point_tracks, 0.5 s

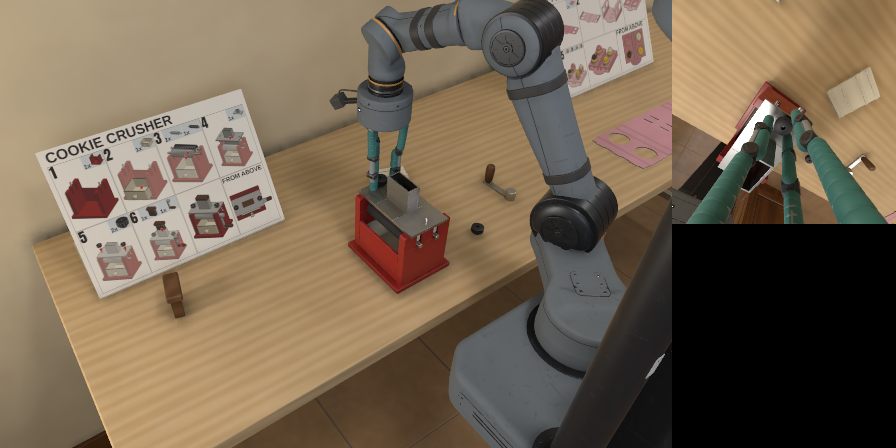R 89 -92 1160, 1 75 67, -40 -61 69, 33. Base. Camera 872, -1 -74 -67
0: (382.3, 125.5, 1.080)
1: (385.5, 184.3, 1.142)
2: (373.6, 169.7, 1.178)
base: (0.000, 0.000, 0.000)

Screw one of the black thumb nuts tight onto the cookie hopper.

0: (382.1, 125.8, 1.080)
1: (392.3, 177.4, 1.159)
2: (366.0, 176.5, 1.161)
